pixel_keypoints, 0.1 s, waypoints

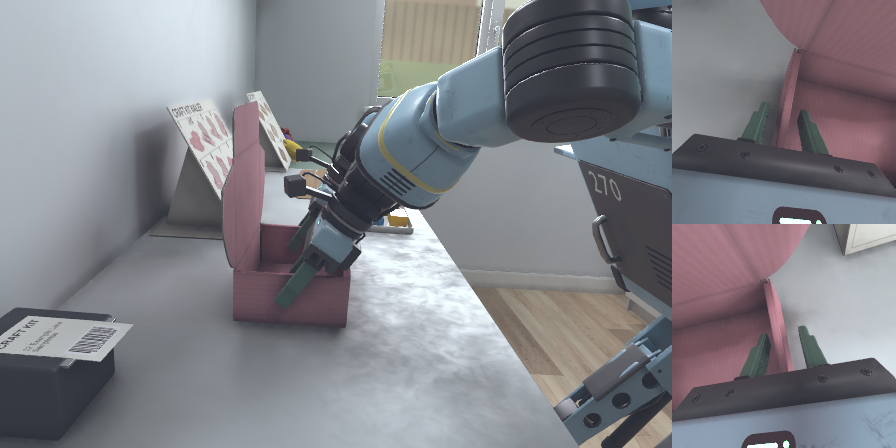R -73 29 976, -61 76 22, 1 -27 96, 40. L -69 93 742, -61 76 23, 2 -27 96, 40. Base. Camera 343, 6 -96 -27

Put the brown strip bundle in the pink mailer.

R500448500459530501462516501 L502502501453587500448612500 B500500500
